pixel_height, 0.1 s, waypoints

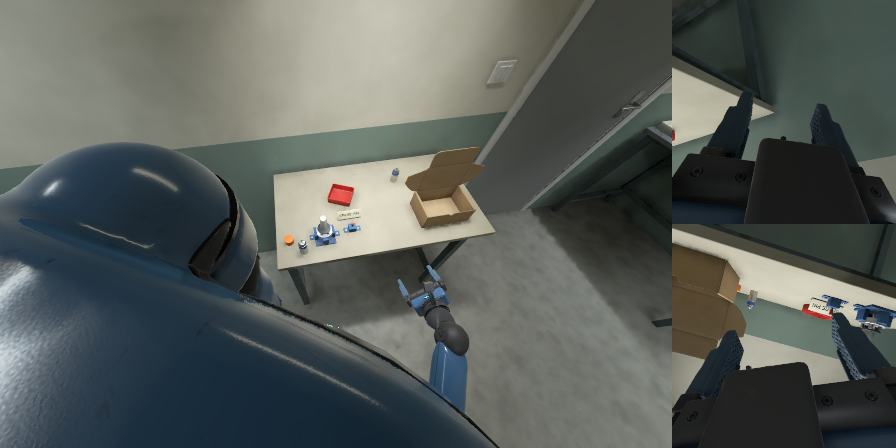R 262 712 257, -6 50 86, -85 42 -31, 94. L -424 726 498, -3 76 65, -89 -32 34, 62. Base. Camera 849, 0 84 55, 100 0 0

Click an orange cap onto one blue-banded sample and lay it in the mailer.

R415276137 L227219122500500499500 B605423568
